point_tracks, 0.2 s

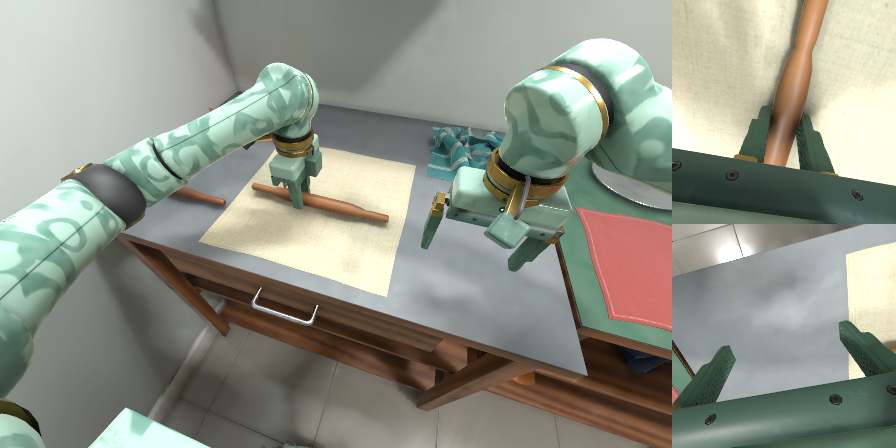R 192 37 379, 0 64 76, -95 -24 20, 110. L -72 -56 553, 0 64 77, 33 -73 61, 27. Base. Head 18 50. Camera 1188, 0 -64 -77
0: (512.1, 185.8, 0.287)
1: (518.5, 261.1, 0.366)
2: (422.8, 237.5, 0.392)
10: (293.6, 146.9, 0.461)
11: (304.9, 189.1, 0.568)
12: (295.8, 204.1, 0.539)
base: (0.000, 0.000, 0.000)
head: (0.316, 0.872)

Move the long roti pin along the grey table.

0: (512.2, 186.0, 0.287)
1: (518.6, 261.2, 0.366)
2: (422.9, 237.6, 0.392)
10: (294.0, 147.2, 0.462)
11: (302.8, 193.4, 0.560)
12: (298.9, 199.9, 0.548)
